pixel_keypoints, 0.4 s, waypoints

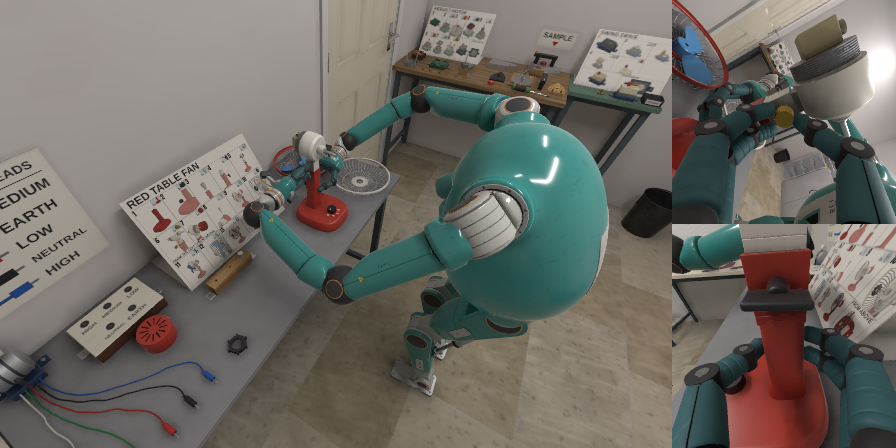R -74 -132 1086, -50 77 -40, -86 -37 35, 33, tips 0 -25 145, 12 25 146, -12 25 146. L -96 -169 983, 50 -61 62, 44 -43 -79, 16, tips 0 18 145, 12 -17 146, -12 -14 146. Base. Camera 796, 2 -70 -71

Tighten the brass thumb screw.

R495407501482445503474439498t500522492i500484495m500483495 L446449500466408502471427497t500504500i500496500m500493501 B500500500
